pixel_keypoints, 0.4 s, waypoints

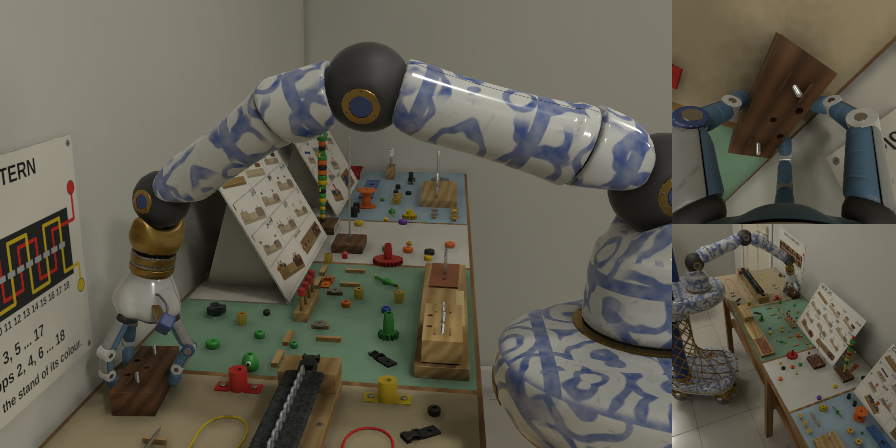R -278 203 1013, -20 94 27, -98 -21 -2, 71, tips 0 -51 146, 33 21 147, -33 21 147. Base. Camera 503, -1 -96 -27

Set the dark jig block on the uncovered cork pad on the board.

R313598500324722500279707500t500518498i487490496m513490496 B500500500
